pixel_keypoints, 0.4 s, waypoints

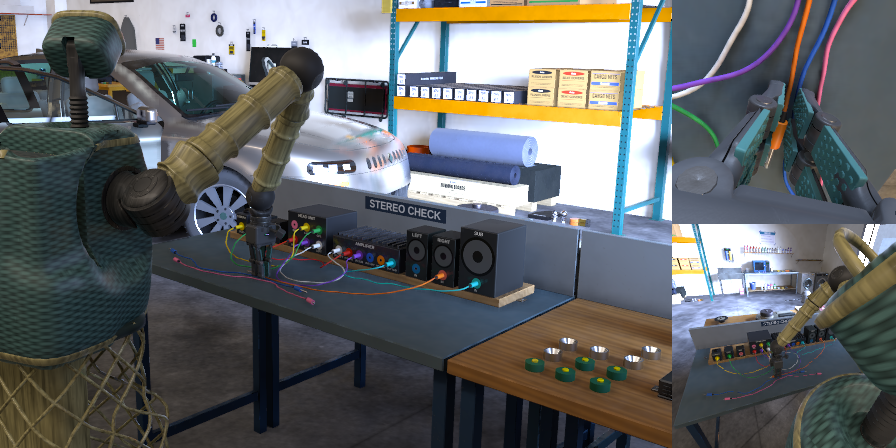R -229 142 2482, -1 98 21, -71 14 -69, 12. Camera 711, 1 -98 -22

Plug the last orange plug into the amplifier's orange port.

R437487492441544490435545495
